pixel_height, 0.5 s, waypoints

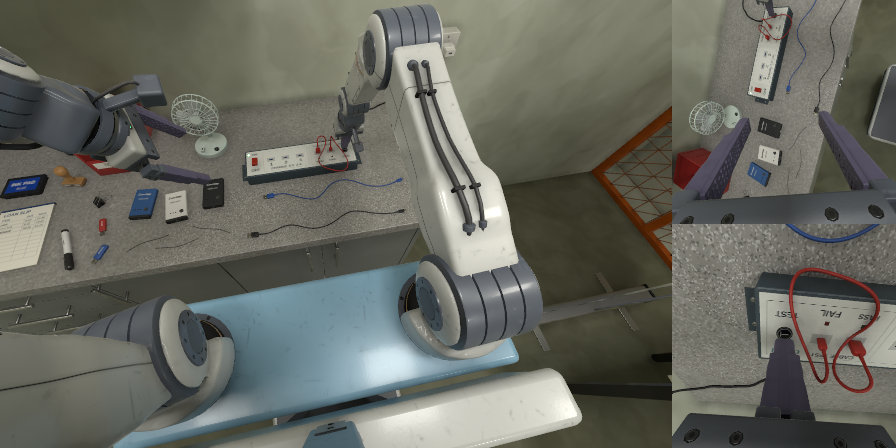R 28 663 665, -7 93 35, -98 0 -19, 0. L -241 344 321, 18 85 50, 48 37 -80, 80. Camera 726, 0 87 49, 100 0 0

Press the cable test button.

R343146051500500500501 L188154382
